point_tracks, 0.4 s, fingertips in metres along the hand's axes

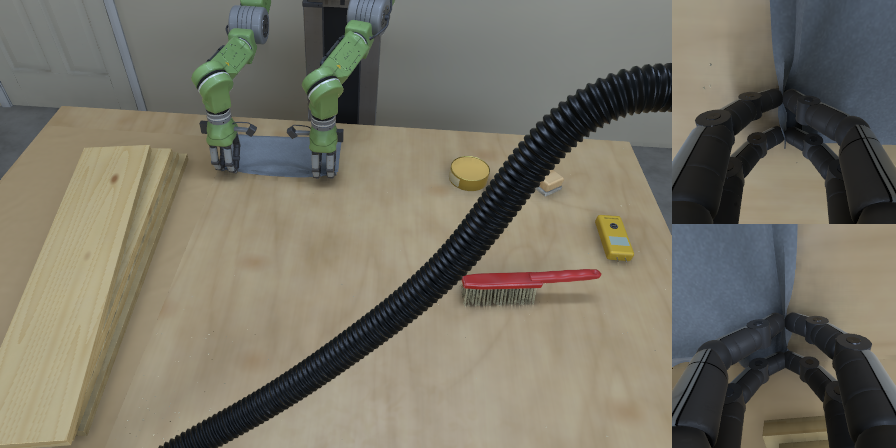R -286 -155 1405, 0 70 72, -14 71 -69, 0, tips 19 -6 147, 18 8 148, -18 4 147, -18 -4 146. L -30 -137 1387, 0 70 72, 9 -71 69, 0, tips 18 6 148, 18 -9 148, -18 -6 148, -18 8 147. Camera 1784, 0 -69 -72
0: (220.4, 127.2, 1.319)
1: (228.5, 162.2, 1.412)
2: (226.5, 167.0, 1.398)
3 thumb: (0.019, -0.006, 0.147)
4 index: (0.018, 0.008, 0.148)
5 middle: (-0.018, 0.004, 0.147)
6 ring: (-0.018, -0.004, 0.146)
10: (322.7, 133.3, 1.301)
11: (324.0, 168.2, 1.394)
12: (323.2, 173.2, 1.380)
13 thumb: (0.018, 0.006, 0.148)
14 index: (0.018, -0.009, 0.148)
15 middle: (-0.018, -0.006, 0.148)
16 ring: (-0.018, 0.008, 0.147)

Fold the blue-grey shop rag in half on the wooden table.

0: (220.5, 124.2, 1.317)
1: (228.7, 159.3, 1.411)
2: (226.6, 164.0, 1.397)
3 thumb: (0.019, 0.021, 0.131)
4 index: (0.018, -0.031, 0.122)
5 middle: (-0.018, -0.031, 0.122)
6 ring: (-0.018, 0.028, 0.124)
10: (323.0, 129.9, 1.300)
11: (324.3, 165.1, 1.393)
12: (323.5, 170.0, 1.379)
13 thumb: (0.018, -0.022, 0.131)
14 index: (0.018, 0.030, 0.122)
15 middle: (-0.018, 0.031, 0.123)
16 ring: (-0.018, -0.029, 0.123)
